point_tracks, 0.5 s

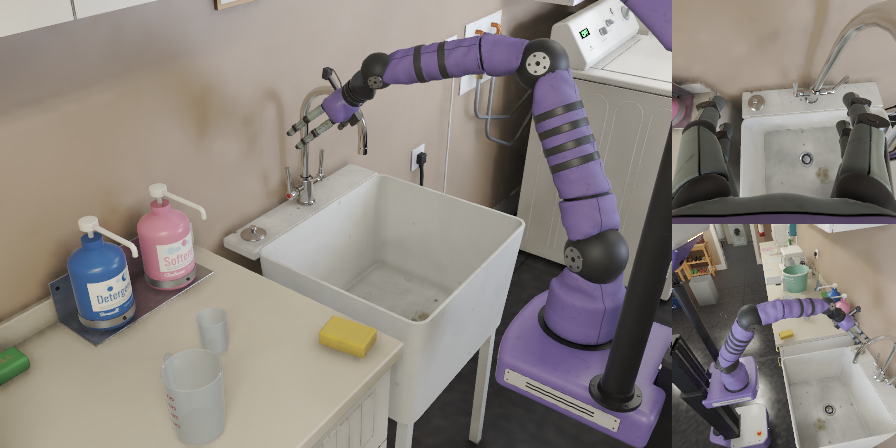R -44 -227 1619, -53 38 76, 65 -39 65, 126, tips 18 -74 147, 18 74 147, -18 74 147, -18 -74 147. Camera 1793, 0 -86 -51
0: (343.9, 101.9, 1.528)
1: (295.4, 137.1, 1.572)
2: (336.5, 118.8, 1.667)
3: (0.018, -0.074, 0.147)
4: (0.018, 0.074, 0.147)
5: (-0.018, 0.074, 0.147)
6: (-0.018, -0.074, 0.147)

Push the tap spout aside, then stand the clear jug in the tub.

0: (341.0, 101.7, 1.533)
1: (292.7, 136.6, 1.576)
2: (333.8, 118.3, 1.671)
